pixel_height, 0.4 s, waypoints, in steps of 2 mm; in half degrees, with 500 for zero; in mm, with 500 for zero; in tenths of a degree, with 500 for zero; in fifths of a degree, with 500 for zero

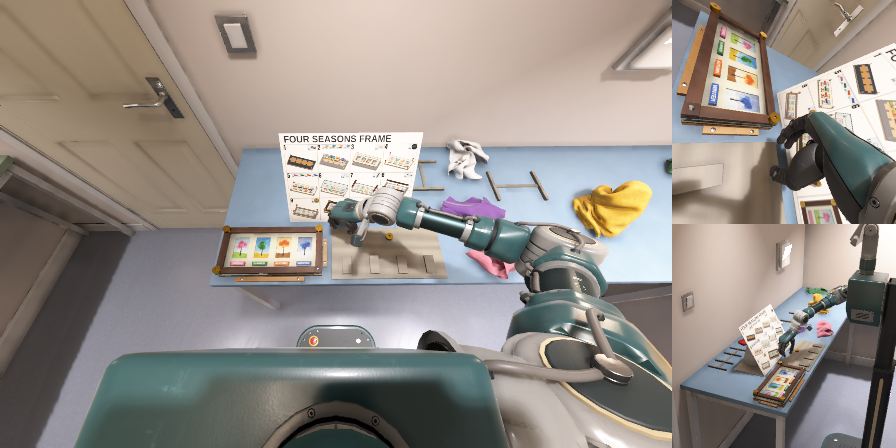R 21 645 328, 1 100 1, -85 0 53, 34, tips 15 22 125, 24 71 125, 7 72 125, -10 40 66, -22 39 59. Base. Head 0 62. Camera 1496, 0 88 47, 100 0 0

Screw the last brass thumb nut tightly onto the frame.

R377228426499442501499t500500500i500500500m500500500r500500500l500500500 B500500500
